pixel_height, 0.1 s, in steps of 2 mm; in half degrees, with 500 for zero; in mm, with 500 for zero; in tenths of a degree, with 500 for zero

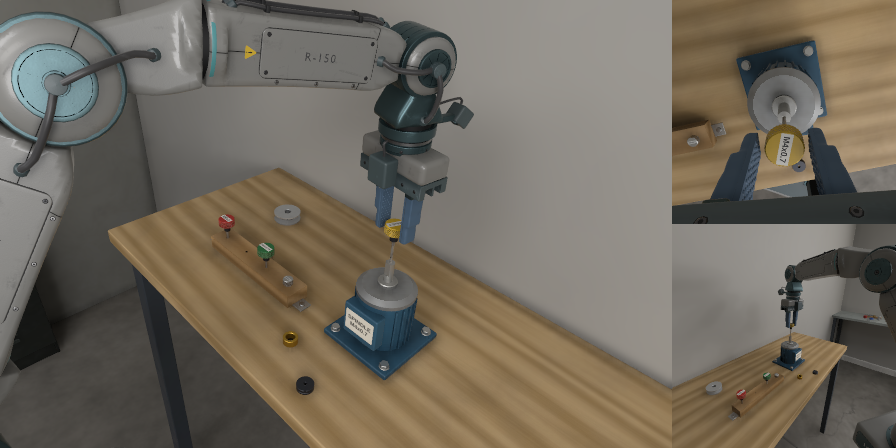R 99 365 552, 2 100 0, 60 -1 -80, 38. Base. Camera 1437, 3 55 83, 100 -5 0

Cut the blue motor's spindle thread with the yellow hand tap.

R394224536500500500462
